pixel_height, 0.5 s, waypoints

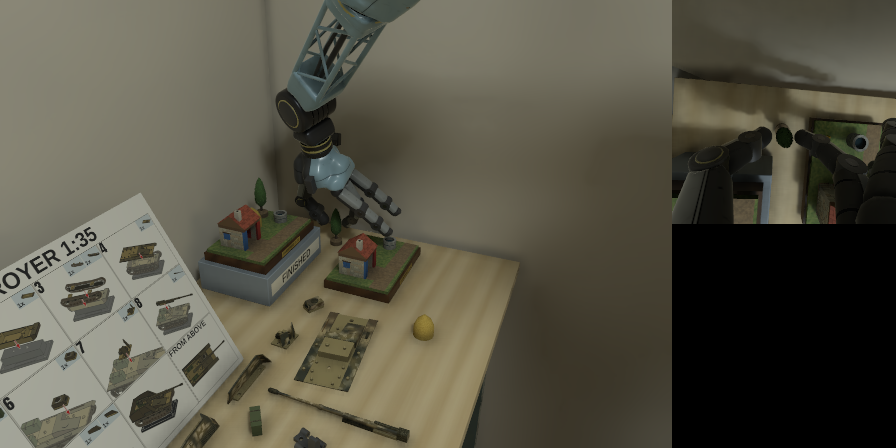R -10 548 1066, 17 95 24, 92 -7 -39, 29, tips 0 -28 175, 30 123 158, 0 24 177, -30 124 158. Camera 610, -1 47 88, 100 1 0

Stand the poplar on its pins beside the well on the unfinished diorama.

R334221052500500500505t500499501i500501499m500503501r500501499
